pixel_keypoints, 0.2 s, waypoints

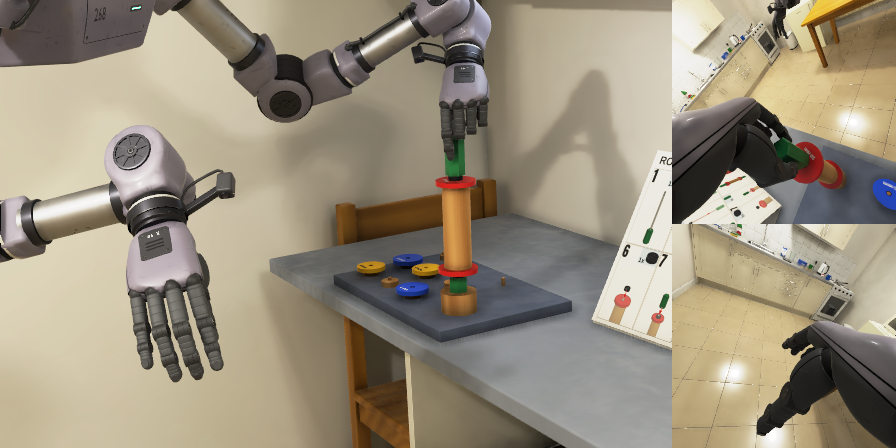R -134 129 1173, 30 94 16, 6 15 -99, 96, tips 15 -12 123, 26 105 124, 5 106 125, -16 106 122, -40 102 103. L 194 -121 1818, 7 97 24, 18 -25 95, 15, tips 14 -24 124, 22 -64 125, 5 -45 63, -12 -42 56, -28 -40 51. Base. Camera 623, -7 -97 -24

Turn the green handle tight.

R335522500 L614277501615383503620390500t500501500i500499500m500500500r500500500l500501500 B500500500
